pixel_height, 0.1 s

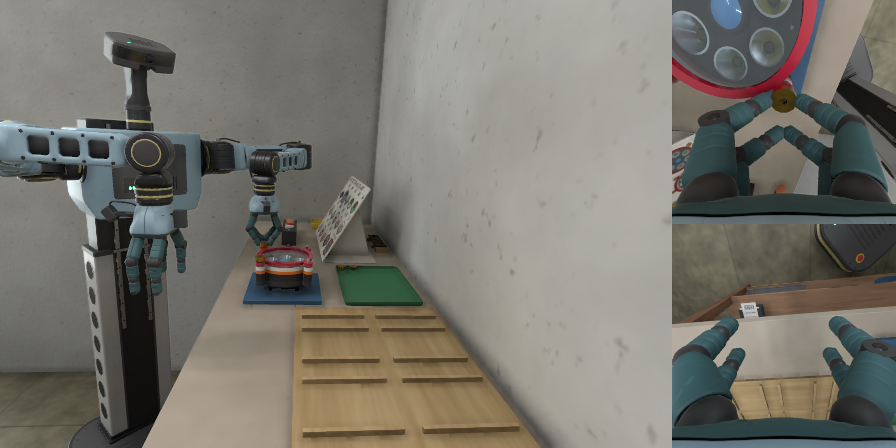R -307 260 634, 2 100 -1, -1 1 100, 87, tips 19 -52 131, 19 52 131, -19 52 131, -19 -52 131. L -196 299 1044, -1 100 0, -97 -1 -26, 18, tips 18 17 130, 19 -18 131, -19 -6 127, -19 6 127. Base. Camera 422, 1 23 97, 100 -5 0

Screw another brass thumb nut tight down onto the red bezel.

R159275162500500500501t500500500i500500500m500500500r500500500 L267239123499579499485t501489496i500520492m500507497r500493497 B500500500
